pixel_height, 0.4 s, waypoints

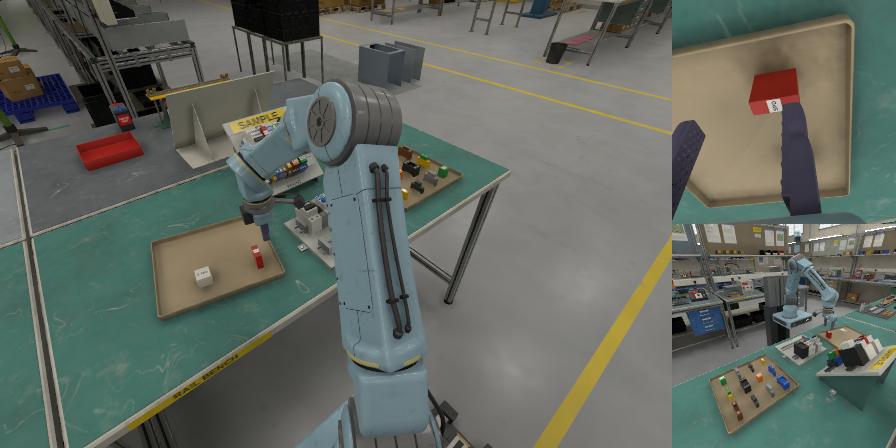R -174 547 585, 0 100 0, 46 0 -89, 55. Base. Camera 653, 0 66 75, 100 0 0

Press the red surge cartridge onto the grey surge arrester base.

R257249076500501500500 B500501500
